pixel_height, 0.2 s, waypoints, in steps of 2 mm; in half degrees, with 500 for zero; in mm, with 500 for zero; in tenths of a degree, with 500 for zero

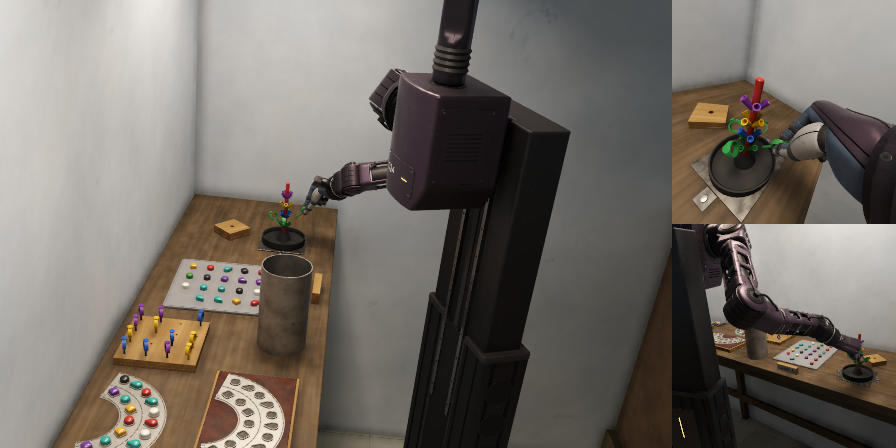R -2 785 1844, -45 89 6, -22 -17 96, 0, tips 12 34 105, 14 44 106, 6 36 58, -8 35 51, -18 34 46. Base. Camera 1740, 4 41 91, 100 -10 0

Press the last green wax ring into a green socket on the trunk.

R304209477500500500500t501507498i501495498m500500501r500500500l500500500 B501500500
